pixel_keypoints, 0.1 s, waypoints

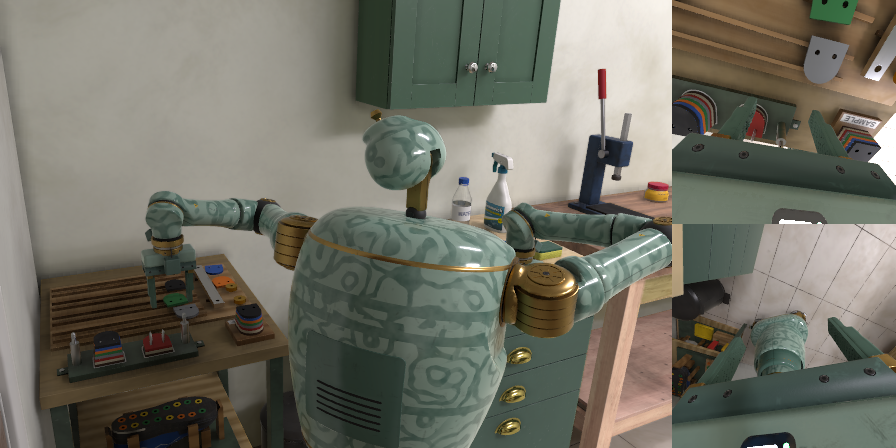R 413 195 1382, -2 94 33, 87 18 -46, 110. L -377 171 1346, -3 95 32, 89 -12 43, 70. Base. Camera 1564, 2 -94 -33

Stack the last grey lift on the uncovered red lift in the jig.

R679552500646612500701632501 L344534549364599547327607550 B500500500
